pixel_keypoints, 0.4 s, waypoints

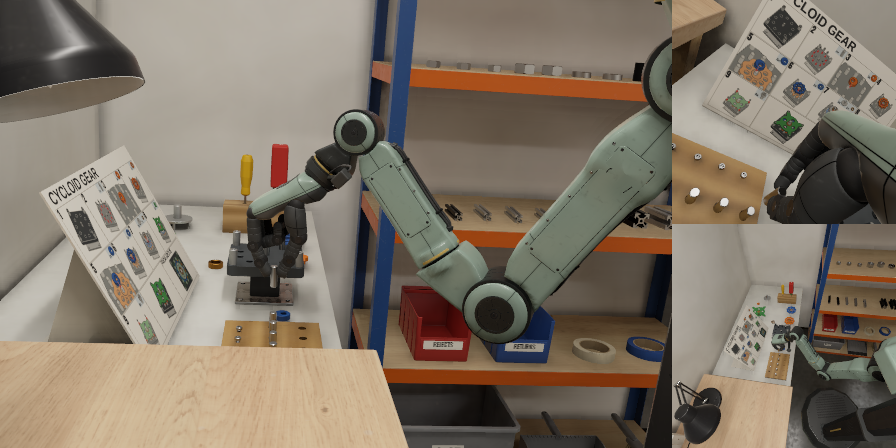R -102 70 1121, -7 96 26, -99 -10 12, 0, tips 20 42 148, 22 68 150, 8 54 76, -13 52 68. Base. Camera 487, 7 -96 -26

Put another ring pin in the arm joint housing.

R457406618460502616447501615t502512496i502488496m500500500r500500500 B500500500
